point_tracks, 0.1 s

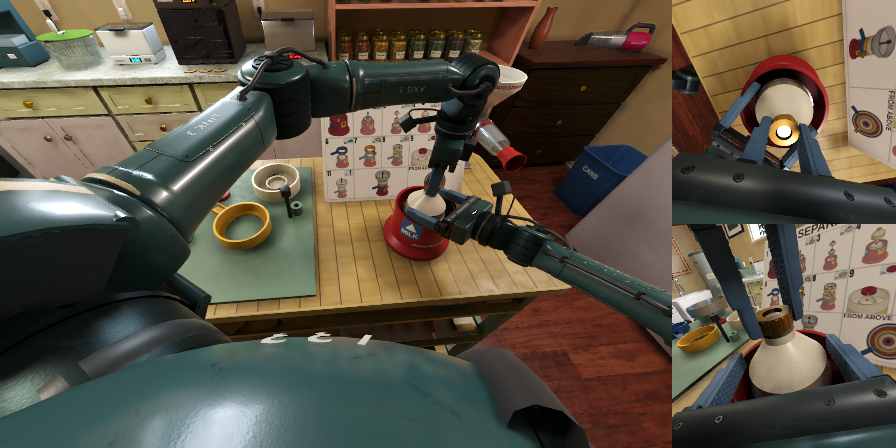R 211 -51 586, -65 -44 63, 75 -48 44, 99. L 211 -86 549, 0 67 74, 38 -69 62, 32. Base. Head 31 48. Camera 527, 0 -67 -74
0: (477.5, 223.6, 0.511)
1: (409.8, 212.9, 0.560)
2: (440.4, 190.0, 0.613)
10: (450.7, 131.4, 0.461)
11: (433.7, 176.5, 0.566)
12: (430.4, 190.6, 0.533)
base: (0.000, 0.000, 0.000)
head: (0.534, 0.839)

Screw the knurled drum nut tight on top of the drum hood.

0: (478.0, 223.5, 0.511)
1: (415.8, 208.8, 0.569)
2: (436.1, 193.6, 0.604)
10: (450.8, 131.4, 0.461)
11: (432.6, 180.7, 0.556)
12: (431.4, 186.1, 0.543)
head: (0.533, 0.838)
